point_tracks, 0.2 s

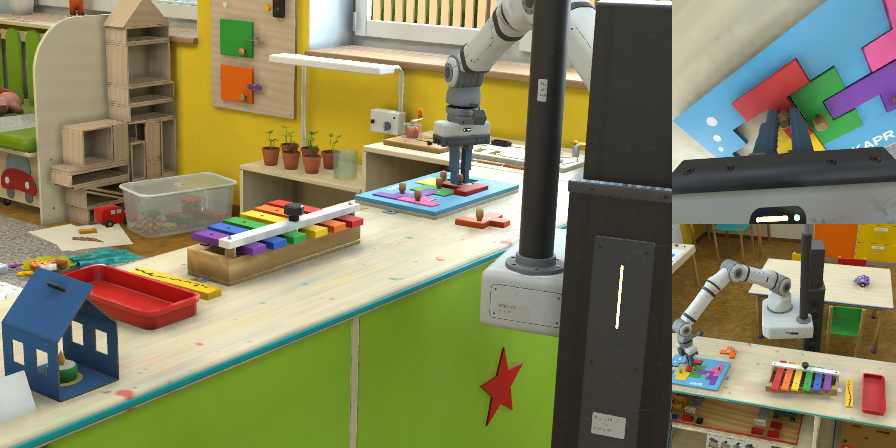R 261 -98 2363, -2 96 26, -93 8 -36, 13. Base. Camera 562, 2 -97 -26
0: (461.1, 120.4, 2.332)
1: (465.5, 176.1, 2.369)
2: (451.6, 177.2, 2.357)
base: (0.000, 0.000, 0.000)

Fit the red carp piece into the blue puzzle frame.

0: (460.8, 123.1, 2.333)
1: (462.5, 179.0, 2.368)
2: (453.8, 179.6, 2.361)
